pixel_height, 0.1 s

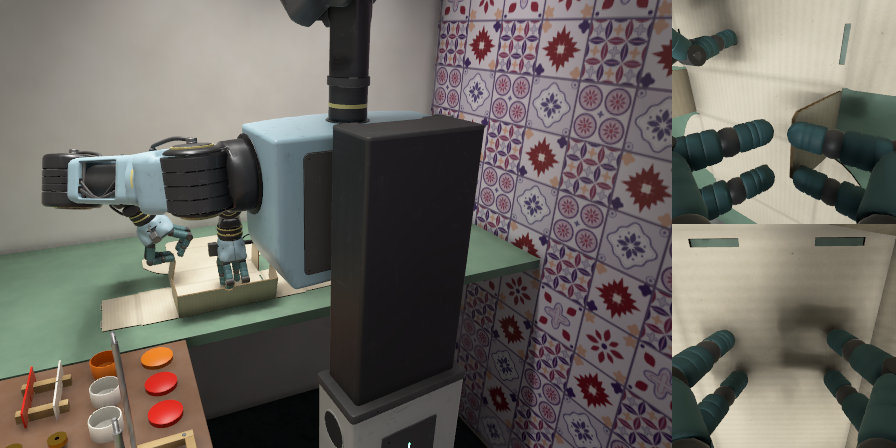R -245 591 1051, 0 100 0, 41 0 -91, 68, tips 19 -44 131, 19 40 130, -19 41 131, -19 -38 131. L -392 545 1105, 42 89 19, -81 46 -37, 8, tips 19 10 105, 19 -14 107, -19 -14 107, -19 14 107. Base. Camera 607, 1 37 93, 100 -1 0

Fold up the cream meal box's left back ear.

R233289003500500499505t500499500i500504501m500504500r500494501 L188266033501500499512t500510505i500496502m500496502r500504503 B500500500
